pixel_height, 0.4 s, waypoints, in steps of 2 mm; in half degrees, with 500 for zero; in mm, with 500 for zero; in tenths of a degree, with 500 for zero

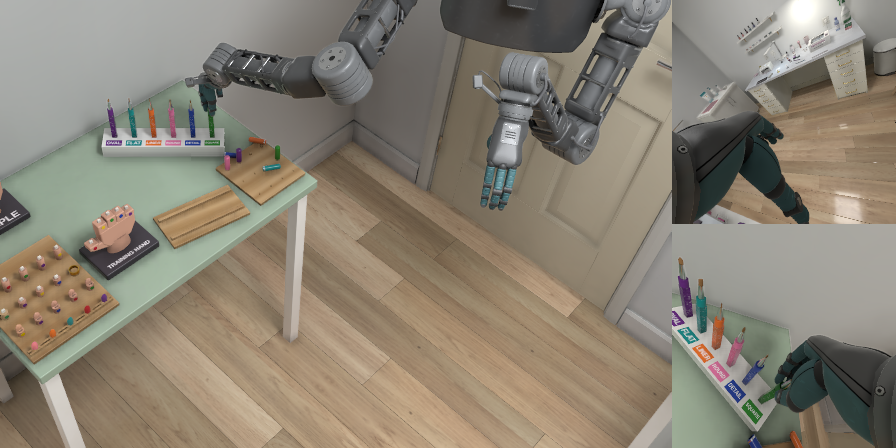R -216 1412 1567, 3 99 -11, -35 11 93, 6, tips 15 37 123, 24 59 125, 6 58 124, -10 41 59. L 391 1164 1124, 0 100 0, 19 0 98, 96, tips 15 12 123, 21 -106 124, 4 -106 125, -13 -107 122. Base. Camera 2301, 5 76 65, 100 -7 0

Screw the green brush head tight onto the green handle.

R210108445500590500494t503508498i499496499m500498499r499502497 L489180568500500500500
